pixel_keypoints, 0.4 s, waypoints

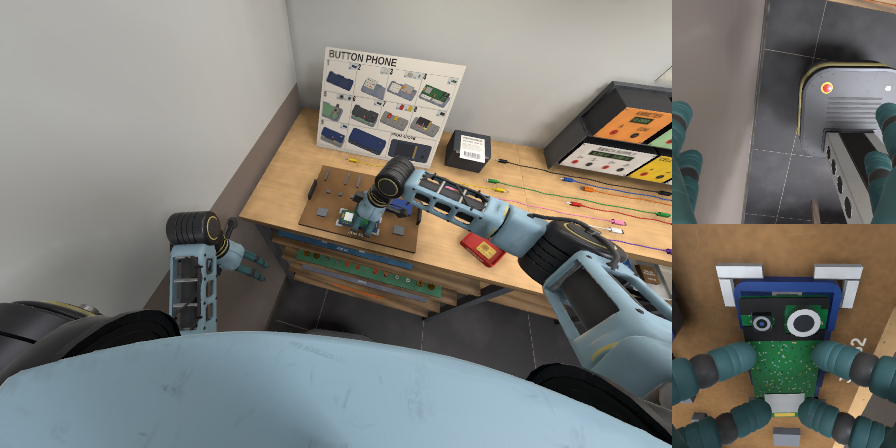R 70 -12 670, -25 39 89, -27 85 -45, 29, tips 19 -22 109, 19 23 110, -19 16 106, -19 -15 106. L -263 121 608, 0 51 86, 99 10 -6, 112, tips 19 66 131, 19 -66 131, -19 -66 131, -19 66 131. Base. Camera 1439, 0 -50 -86

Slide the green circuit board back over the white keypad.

R538464501524487495521501504t500505497i500492496m500500500r500500500 L383538500426569500380561500 B500500500
